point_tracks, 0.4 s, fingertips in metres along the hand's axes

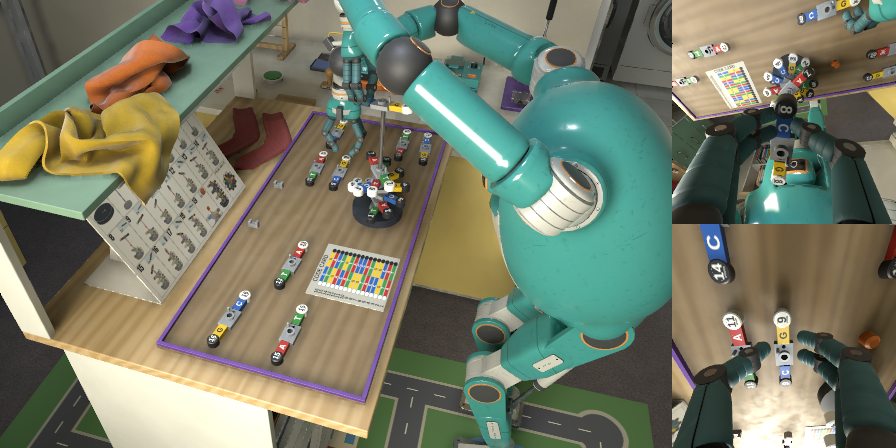R 22 -202 1538, 2 81 58, 96 15 -24, 29, tips 0 -24 145, 12 22 147, -12 22 146. L 65 -275 1253, 16 87 47, 58 -47 66, 12, tips 0 15 145, 12 -14 146, -12 -15 146. Base. Camera 930, 0 -75 -66
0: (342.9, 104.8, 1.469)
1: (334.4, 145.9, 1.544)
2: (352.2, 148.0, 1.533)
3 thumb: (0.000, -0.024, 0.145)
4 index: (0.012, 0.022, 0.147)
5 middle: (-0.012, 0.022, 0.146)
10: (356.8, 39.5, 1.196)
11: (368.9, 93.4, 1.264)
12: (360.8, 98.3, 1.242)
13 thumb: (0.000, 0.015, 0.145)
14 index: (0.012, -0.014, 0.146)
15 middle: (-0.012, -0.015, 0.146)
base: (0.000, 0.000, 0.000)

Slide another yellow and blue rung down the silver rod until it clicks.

0: (342.9, 104.8, 1.468)
1: (334.4, 145.8, 1.544)
2: (352.2, 148.0, 1.532)
3 thumb: (0.000, -0.024, 0.146)
4 index: (0.012, 0.023, 0.147)
5 middle: (-0.012, 0.023, 0.146)
10: (365.6, 41.3, 1.186)
11: (369.4, 95.6, 1.258)
12: (364.4, 98.8, 1.245)
13 thumb: (0.000, -0.006, 0.134)
14 index: (0.012, 0.004, 0.139)
15 middle: (-0.012, 0.004, 0.138)
